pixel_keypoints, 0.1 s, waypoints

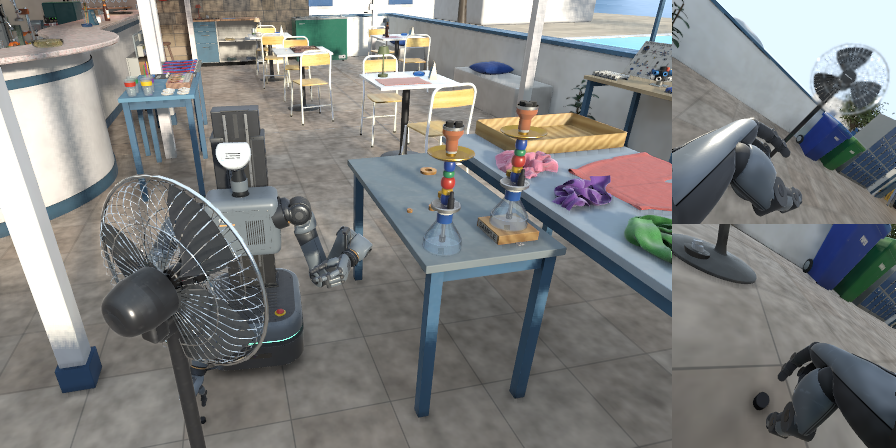R -525 704 1795, 9 90 42, -47 41 -78, 29, tips 16 15 123, 26 77 125, 6 44 75, -13 40 66. L -65 172 1554, -94 30 -18, -30 -43 85, 28, tips 16 -16 124, 26 -77 125, 6 -43 75, -13 -40 67. Base. Camera 1492, -1 -89 -45

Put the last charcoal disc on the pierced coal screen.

R356742501366771498359782503t501505500i500496500m500500500r500500500 L513559499478572497481581503t500500500i500500501m500500500r500500500 B500500500
